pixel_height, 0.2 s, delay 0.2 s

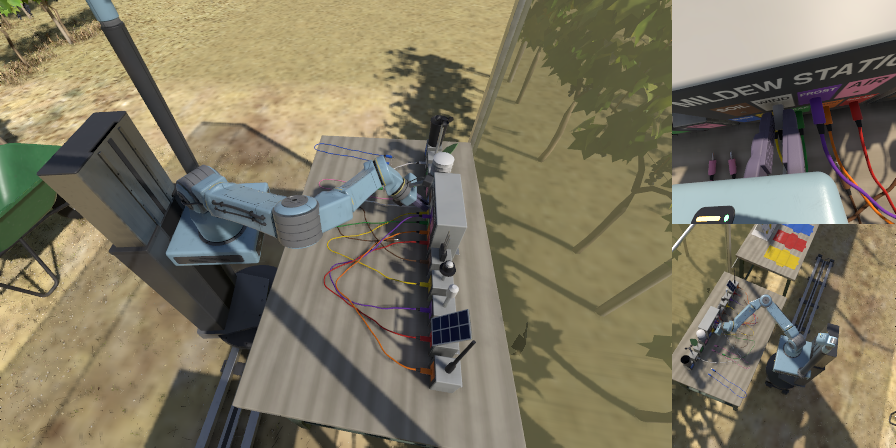R 234 705 633, 76 63 -14, -17 -1 -99, 10. Camera 812, -5 77 63, 100 6 0

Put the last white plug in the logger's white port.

R423205107500500499515
